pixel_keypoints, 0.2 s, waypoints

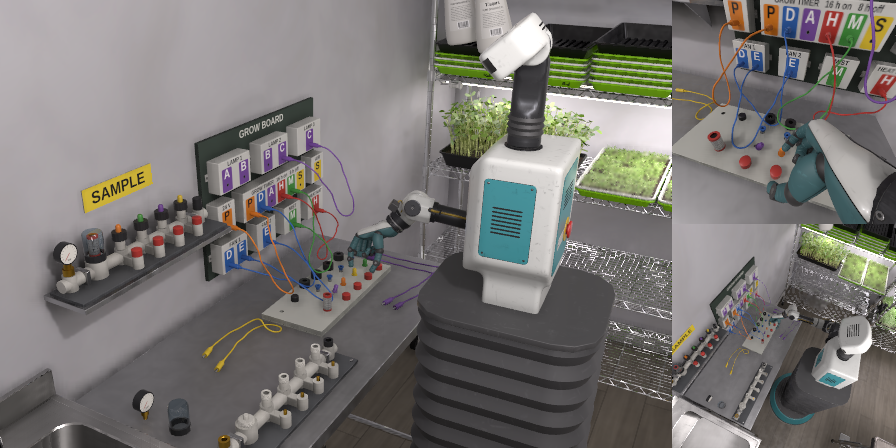R 71 112 1953, -26 96 -5, -86 -20 47, 32, tips 15 14 125, 15 78 126, 6 43 74, -10 40 66, -22 39 59. Base. Camera 975, 0 -92 -40

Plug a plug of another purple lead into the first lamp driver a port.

R519503500515568499502564495t500510500i500492500m500500500r500500500l500500499 B500500500
